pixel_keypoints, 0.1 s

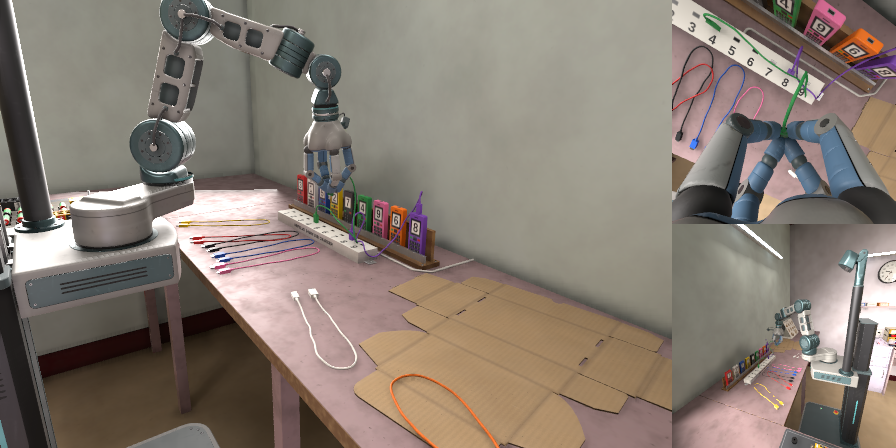R -14 -88 1048, 5 92 39, 32 36 -88, 6, tips 0 -16 156, 16 0 156, 0 9 152, -7 0 152. Base. Camera 416, 1 -95 -30

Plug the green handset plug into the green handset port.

R490372521497439527498443534t500529480i458500466m500467471r532500471
